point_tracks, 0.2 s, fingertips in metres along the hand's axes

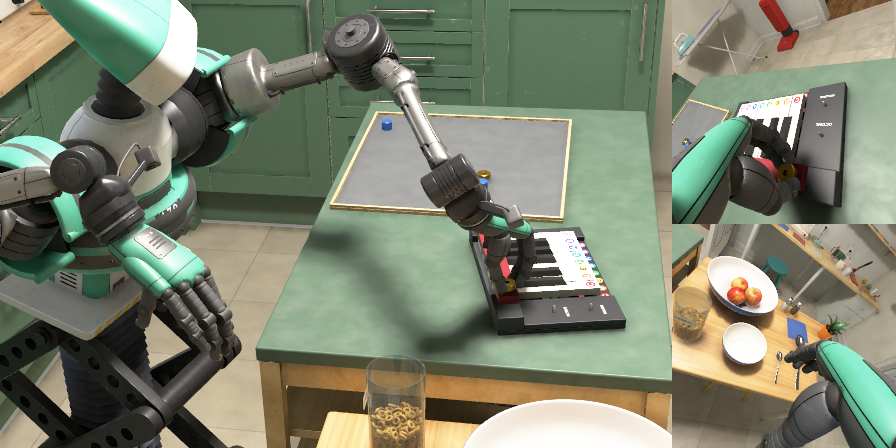R -176 122 1298, 5 89 46, 89 17 -42, 96, tips 15 -12 123, 21 106 124, 4 106 125, -13 107 122, -28 104 102. L 257 85 1660, 5 89 46, -78 32 -54, 16, tips 17 -32 123, 24 -61 124, 6 -64 125, -10 -40 59, -21 -40 53. Base. Camera 915, -4 -89 -46
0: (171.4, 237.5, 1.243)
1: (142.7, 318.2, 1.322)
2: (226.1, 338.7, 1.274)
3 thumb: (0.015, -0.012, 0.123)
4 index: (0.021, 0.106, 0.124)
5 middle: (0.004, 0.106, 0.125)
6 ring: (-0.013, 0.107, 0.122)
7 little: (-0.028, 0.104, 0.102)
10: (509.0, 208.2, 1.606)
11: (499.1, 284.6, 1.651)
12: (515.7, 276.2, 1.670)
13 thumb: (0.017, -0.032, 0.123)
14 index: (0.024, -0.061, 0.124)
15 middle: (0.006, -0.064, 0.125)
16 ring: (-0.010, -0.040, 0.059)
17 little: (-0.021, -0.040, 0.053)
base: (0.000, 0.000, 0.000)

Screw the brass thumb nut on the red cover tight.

0: (171.5, 236.9, 1.243)
1: (142.8, 317.7, 1.323)
2: (226.2, 338.1, 1.274)
10: (508.8, 207.2, 1.608)
11: (500.5, 280.5, 1.660)
12: (513.6, 278.4, 1.664)
13 thumb: (0.017, -0.058, 0.113)
14 index: (0.022, -0.050, 0.120)
15 middle: (0.005, -0.049, 0.118)
16 ring: (-0.010, -0.041, 0.058)
17 little: (-0.021, -0.041, 0.052)
